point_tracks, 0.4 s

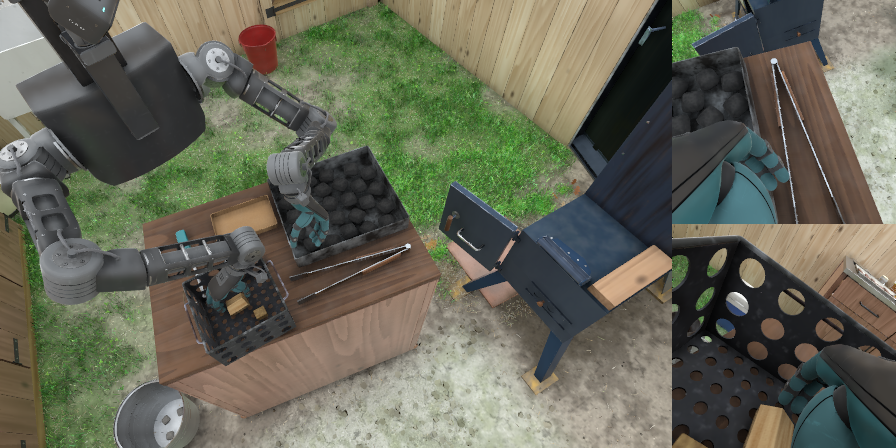R -286 215 1083, 9 54 84, -87 45 -19, 61, tips 15 9 125, 21 85 126, 4 85 126, -13 86 122. L -77 46 996, -29 86 42, -76 6 -65, 60, tips 15 -9 124, 21 -84 126, 4 -84 126, -12 -85 122. Base. Camera 1870, -8 -53 -84
0: (218.5, 282.1, 0.982)
1: (246.4, 292.4, 1.091)
2: (219.7, 306.6, 1.075)
3: (0.015, 0.009, 0.125)
4: (0.021, 0.085, 0.126)
5: (0.004, 0.085, 0.126)
6: (-0.013, 0.086, 0.122)
10: (318.0, 199.6, 0.946)
11: (292.4, 242.1, 0.971)
12: (317.3, 239.4, 1.022)
13: (0.015, -0.009, 0.124)
14: (0.021, -0.084, 0.126)
15: (0.004, -0.084, 0.126)
16: (-0.012, -0.085, 0.122)
base: (0.000, 0.000, 0.000)

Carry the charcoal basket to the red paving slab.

0: (200.1, 266.4, 0.896)
1: (233.0, 279.5, 1.003)
2: (205.4, 294.3, 0.990)
3: (0.015, 0.014, 0.125)
4: (0.021, 0.084, 0.126)
5: (0.004, 0.083, 0.126)
6: (-0.012, 0.085, 0.122)
10: (314.8, 202.0, 0.947)
11: (289.3, 244.4, 0.971)
12: (314.5, 241.6, 1.023)
13: (0.015, -0.010, 0.124)
